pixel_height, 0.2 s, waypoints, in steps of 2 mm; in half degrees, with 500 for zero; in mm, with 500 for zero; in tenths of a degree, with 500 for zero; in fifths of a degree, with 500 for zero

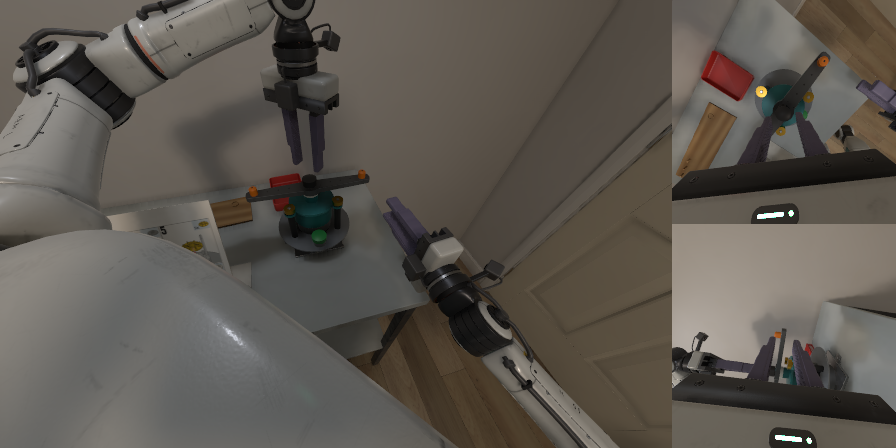R 122 343 350, -33 0 94, 0 100 0, 32. L -61 270 427, 0 100 1, 86 0 -50, 44. Base. Head 35 48. Camera 1365, 0 74 67, 100 0 0

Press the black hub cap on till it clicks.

R391209510 L307149565500500500500 B500500500 E500500
